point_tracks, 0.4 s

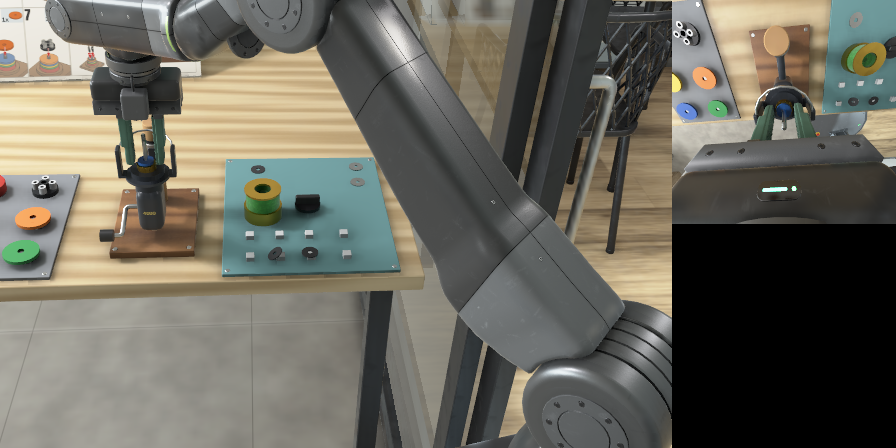R -262 -96 1095, -4 80 60, 99 -2 10, 29. Base. Camera 734, 4 -80 -60
0: (134.8, 73.2, 1.023)
1: (126.2, 153.2, 1.093)
2: (162.2, 152.8, 1.097)
base: (0.000, 0.000, 0.000)

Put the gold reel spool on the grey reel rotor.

0: (133.4, 62.1, 1.013)
1: (125.0, 143.5, 1.082)
2: (160.9, 143.1, 1.087)
